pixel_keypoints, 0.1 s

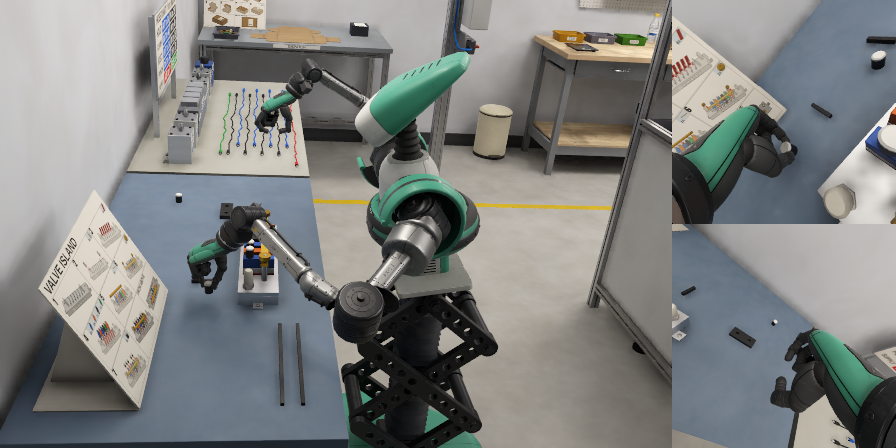R -188 -270 2068, -7 90 42, -99 -2 -11, 16, tips 17 25 106, 17 68 108, 7 44 74, -10 40 66, -21 39 59. L -299 138 1601, -7 90 43, 97 16 -18, 4, tips 14 -32 123, 16 -58 125, 7 -44 63, -10 -42 57, -22 -41 51. Base. Camera 897, 7 -90 -44

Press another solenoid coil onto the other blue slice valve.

R438307500445366500430365500t500500500m500500500r500500499l500500500 L374511505379579505372577504t510461479i507537477m500500500r500500500l500500500 B500500500
